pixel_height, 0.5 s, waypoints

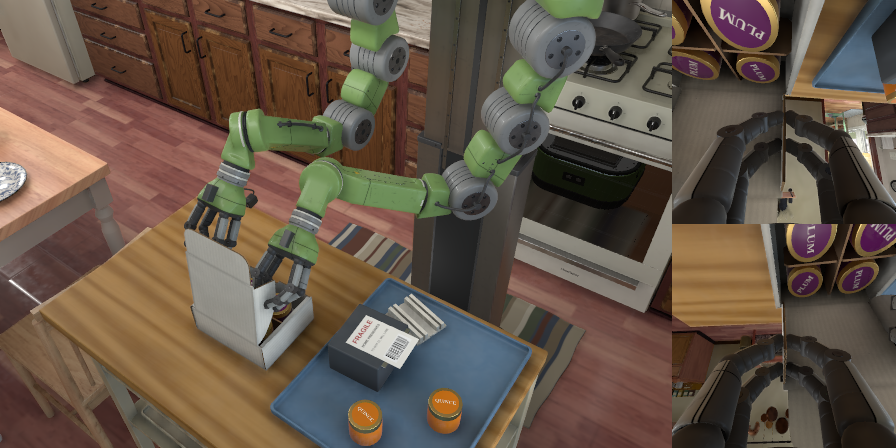R -294 816 843, -41 73 -55, 79 -1 -61, 0, tips 18 -5 147, 18 8 146, -18 7 146, -18 -7 146. L -161 860 751, -42 59 -69, 86 1 -51, 0, tips 19 7 146, 18 -7 146, -18 -7 146, -18 6 146. Base. Camera 1004, -3 67 75, 100 4 0

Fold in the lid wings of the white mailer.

R216250167472500519500t500517491i500478488m500479489r500520489 L277301124472501520500t500485492i500520489m500521489r500481490 B500500500
